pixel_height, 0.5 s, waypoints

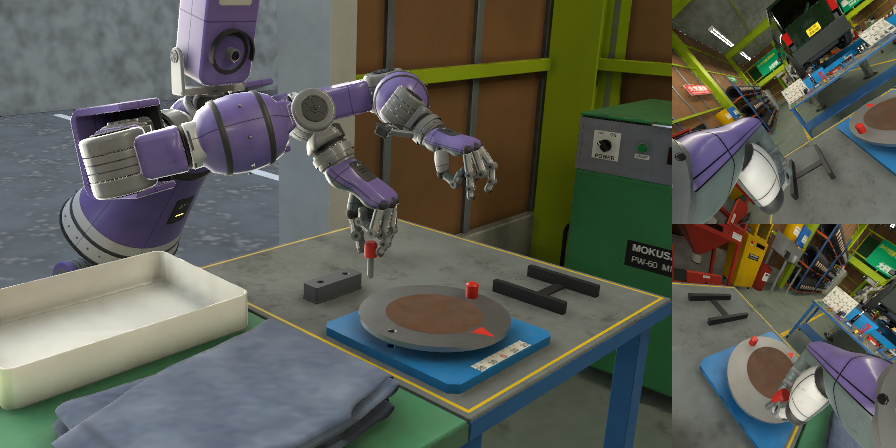R 60 375 1096, -1 100 0, 88 1 -48, 7, tips 15 31 124, 16 61 125, 7 45 63, -10 43 56. L 251 352 1337, 30 91 -28, -67 41 62, 0, tips 22 -44 80, 17 -49 125, 6 -44 75, -11 -71 121. Base. Camera 505, 0 30 96, 100 -1 0

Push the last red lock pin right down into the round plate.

R392278116500503499493t501511497i501489496m500500500r500499501 L469192153t501500500i500500500m500500500r500500500 B500500500
